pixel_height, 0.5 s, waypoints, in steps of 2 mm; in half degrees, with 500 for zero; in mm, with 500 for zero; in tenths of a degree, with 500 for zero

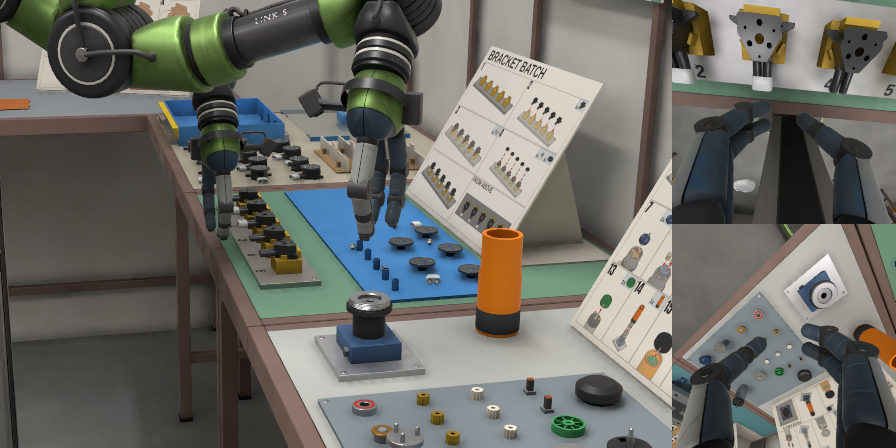R 45 318 1119, 0 100 0, 32 0 95, 38, tips 0 -28 145, 12 27 147, -12 27 147. L -163 469 1596, 0 100 1, 25 1 -97, 28, tips 0 23 145, 12 -22 146, -12 -22 146. Base. Camera 1311, 0 28 96, 100 -2 0

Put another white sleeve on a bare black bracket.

R373216497500500500501t500500500i500500500m500500500 L246197440500508500501t500500500i500500500m500500500 B500500500
